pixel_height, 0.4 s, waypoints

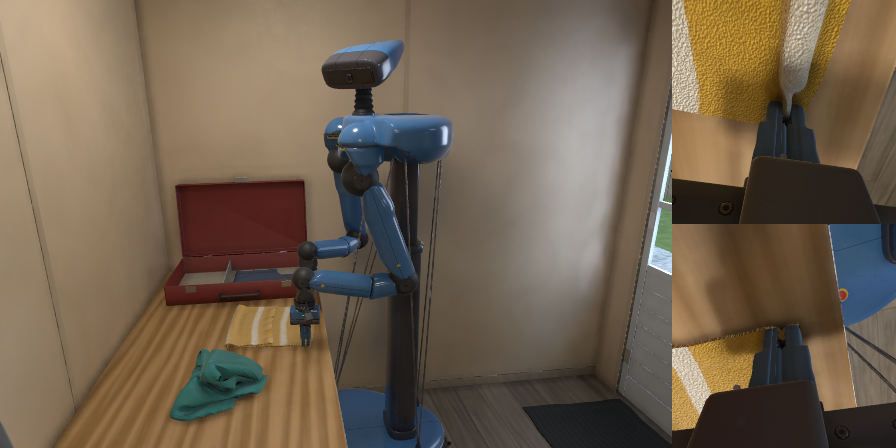R -117 769 1569, 0 100 0, 100 0 2, 4. L -115 770 1304, -1 100 1, 100 1 2, 5. Base. Camera 785, -1 27 96, 100 2 0

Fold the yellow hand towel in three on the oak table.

R308304018500500501496 L305340014500500500495
